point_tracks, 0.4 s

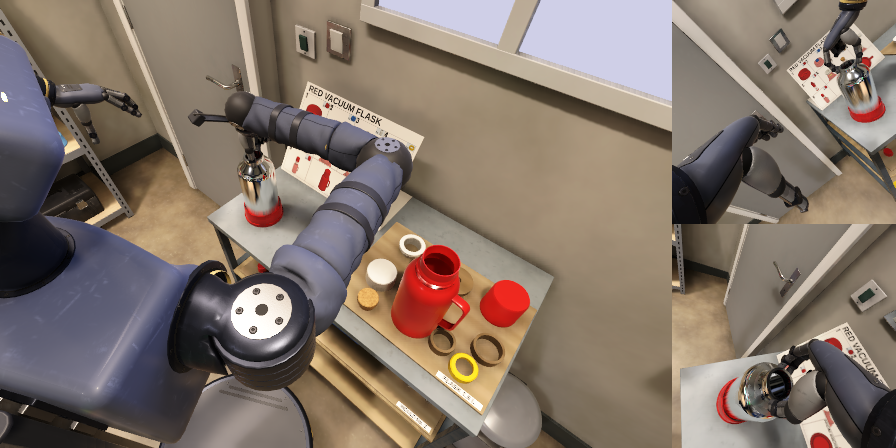R -214 -182 897, -4 63 77, -9 -77 63, 44, tips 15 14 124, 24 73 125, 6 72 125, -10 43 56, -22 42 51. L -549 -245 856, 16 48 86, -72 65 -23, 96, tips 15 12 123, 21 -106 124, 4 -106 125, -13 -107 122, -28 -104 102. Camera 817, 3 -63 -78
0: (245.4, 113.1, 0.804)
1: (252.2, 161.6, 0.876)
2: (253.7, 145.7, 0.917)
3: (0.015, 0.014, 0.124)
4: (0.024, 0.073, 0.125)
5: (0.006, 0.072, 0.125)
6: (-0.010, 0.043, 0.056)
7: (-0.022, 0.042, 0.051)
10: (76.0, 85.0, 0.752)
11: (94.5, 138.5, 0.843)
12: (135.0, 111.3, 0.869)
13: (0.015, 0.012, 0.123)
14: (0.021, -0.106, 0.124)
15: (0.004, -0.106, 0.125)
16: (-0.013, -0.107, 0.122)
17: (-0.028, -0.104, 0.102)

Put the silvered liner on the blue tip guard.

0: (245.5, 114.5, 0.807)
1: (252.6, 160.7, 0.885)
2: (253.7, 148.6, 0.916)
3: (0.016, 0.038, 0.120)
4: (0.023, 0.060, 0.122)
5: (0.006, 0.060, 0.121)
10: (75.9, 85.1, 0.752)
11: (94.4, 138.7, 0.843)
12: (134.9, 111.4, 0.869)
